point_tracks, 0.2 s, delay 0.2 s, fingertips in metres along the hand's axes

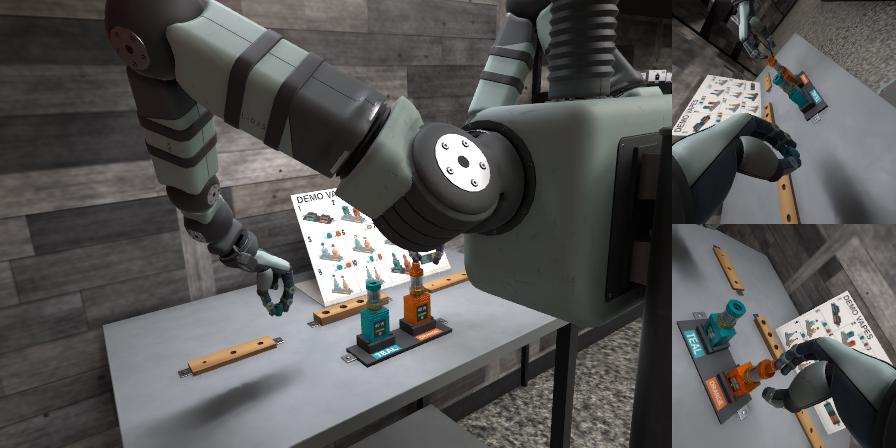R 183 68 867, 6 97 23, -78 -10 62, 28, tips 13 19 104, 20 59 105, 5 60 105, -9 34 55. L -100 143 736, 8 97 23, -68 22 -70, 8, tips 12 -29 104, 20 -50 105, 5 -50 105, -8 -36 48. Base. Camera 451, -7 -97 -24
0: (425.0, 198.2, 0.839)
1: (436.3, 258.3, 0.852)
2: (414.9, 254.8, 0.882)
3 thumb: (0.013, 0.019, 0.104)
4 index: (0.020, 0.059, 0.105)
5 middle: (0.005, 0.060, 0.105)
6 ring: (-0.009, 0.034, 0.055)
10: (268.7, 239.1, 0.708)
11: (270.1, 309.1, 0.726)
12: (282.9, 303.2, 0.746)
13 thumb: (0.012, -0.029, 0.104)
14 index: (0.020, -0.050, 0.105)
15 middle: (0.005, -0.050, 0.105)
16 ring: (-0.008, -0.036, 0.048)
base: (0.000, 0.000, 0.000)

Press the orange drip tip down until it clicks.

0: (425.0, 203.4, 0.841)
1: (436.7, 263.3, 0.854)
2: (415.0, 259.5, 0.884)
4 index: (0.020, 0.061, 0.105)
10: (268.6, 239.0, 0.707)
11: (272.0, 308.2, 0.728)
12: (281.0, 304.1, 0.742)
13 thumb: (0.012, -0.036, 0.102)
14 index: (0.020, -0.048, 0.105)
15 middle: (0.005, -0.046, 0.103)
16 ring: (-0.008, -0.035, 0.047)
